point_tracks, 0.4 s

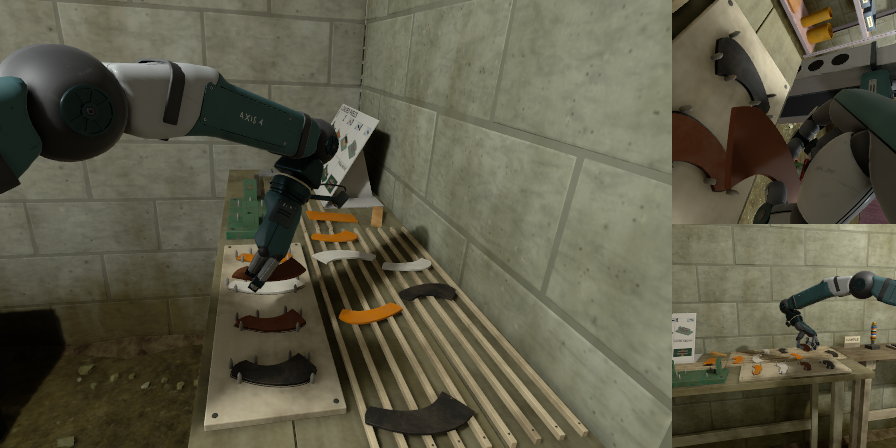R -127 87 639, -47 77 43, -7 46 -89, 14, tips 17 27 106, 18 67 108, 7 45 62. Base. Camera 425, 5 -92 -38
0: (286.5, 219.5, 0.587)
1: (256.9, 272.0, 0.654)
2: (251.6, 284.5, 0.624)
3: (0.017, 0.027, 0.106)
4: (0.018, 0.067, 0.108)
5: (0.007, 0.045, 0.062)
base: (0.000, 0.000, 0.000)

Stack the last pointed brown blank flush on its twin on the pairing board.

0: (289.9, 245.4, 0.603)
1: (257.2, 298.0, 0.659)
2: (254.0, 305.3, 0.641)
3: (0.017, 0.031, 0.104)
4: (0.019, 0.059, 0.105)
